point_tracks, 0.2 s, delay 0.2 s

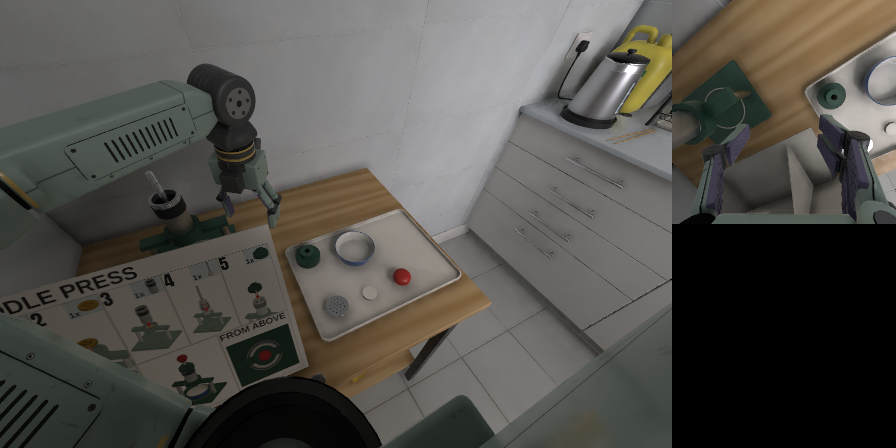R -179 -22 562, -7 65 75, 99 15 -4, 85. Base. Head -26 47. Camera 576, 0 -69 -73
0: (239.2, 166.5, 0.471)
1: (226.8, 208.9, 0.564)
2: (274.9, 216.2, 0.560)
base: (0.000, 0.000, 0.000)
head: (-0.462, 0.816)

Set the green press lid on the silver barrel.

0: (245.3, 169.3, 0.479)
1: (233.1, 210.6, 0.572)
2: (280.0, 218.6, 0.565)
head: (-0.459, 0.815)
